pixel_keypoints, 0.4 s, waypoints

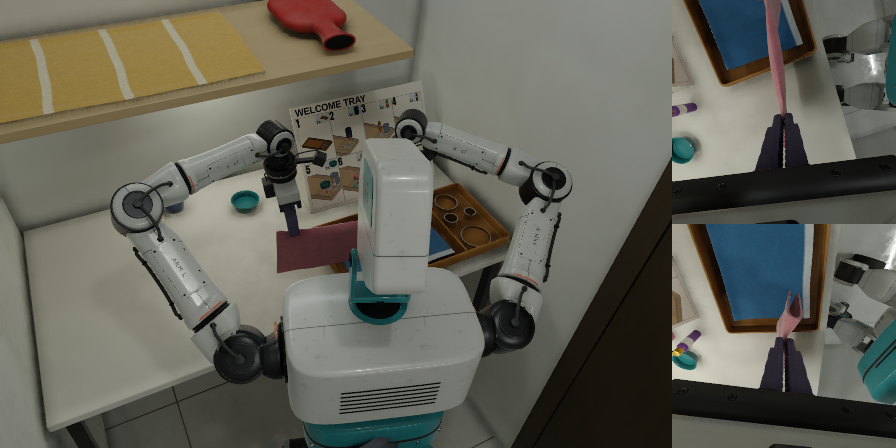R 76 -14 1323, -32 74 60, 25 67 -70, 4. L -99 12 1289, 9 70 71, 25 67 -70, 4. Base. Camera 1085, 3 -73 -69

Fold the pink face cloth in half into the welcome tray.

R590418523568472521573484519 L498445509504507508499495511 B500500500
